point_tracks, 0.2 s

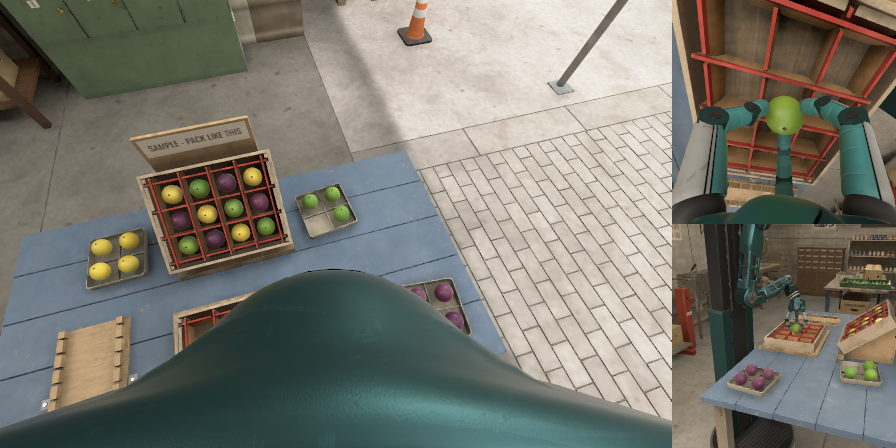R -185 285 724, 0 47 88, 1 88 -47, 42, tips 0 -28 151, 26 15 151, -25 15 152. Base. Camera 868, 0 -47 -88
0: (243.7, 335.9, 0.618)
1: (258.6, 329.4, 0.738)
2: (255.9, 357.2, 0.709)
3: (0.000, -0.028, 0.151)
4: (0.026, 0.015, 0.151)
5: (-0.025, 0.015, 0.152)
base: (0.000, 0.000, 0.000)

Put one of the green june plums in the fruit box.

0: (246.1, 337.3, 0.634)
1: (259.9, 334.1, 0.751)
2: (257.9, 354.7, 0.729)
3: (0.000, -0.013, 0.146)
4: (0.008, 0.004, 0.143)
5: (-0.007, 0.004, 0.143)
